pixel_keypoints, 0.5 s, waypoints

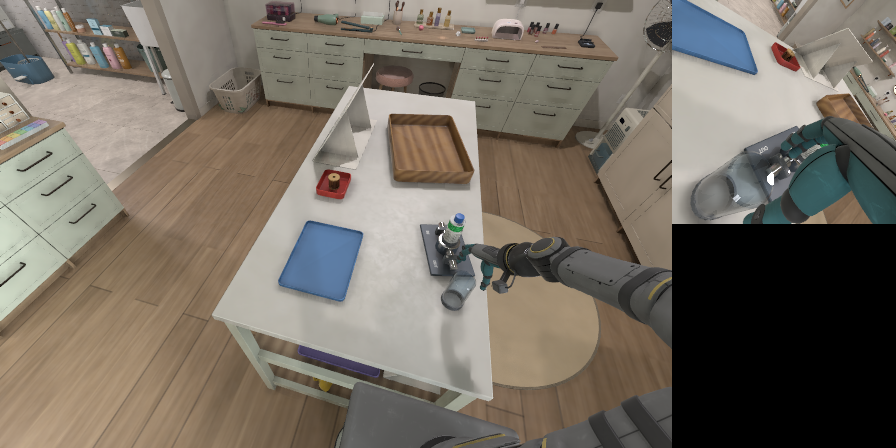R 332 117 720, 0 67 74, -36 -70 62, 72, tips 13 -3 105, 17 81 105, 3 82 105. Base. Head 16 48. Camera 1555, 0 -67 -74

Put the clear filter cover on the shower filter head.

R641544550631601559617572529t500514500i500486500m500485500 B500500500
